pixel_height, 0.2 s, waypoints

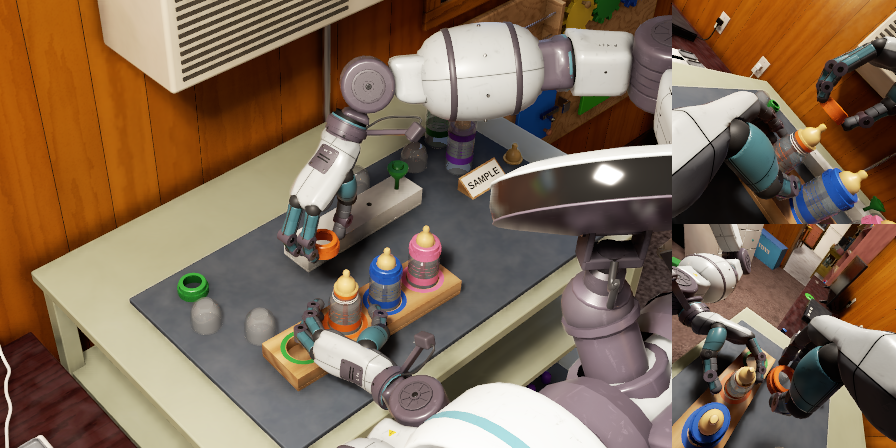R -11 1081 1209, 0 100 0, -69 0 -73, 45, tips 22 23 153, 30 89 154, 6 89 155. L 26 1194 1163, 4 22 97, 100 -1 -4, 69, tips 21 -13 153, 29 -102 155, 6 -102 155. Base. Camera 1269, 1 66 76, 100 -1 0

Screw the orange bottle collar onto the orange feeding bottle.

R327238195500451499485t500506499i500498500m500497499 L345312074500500500501t500500500i500500500m500499500 B500500500
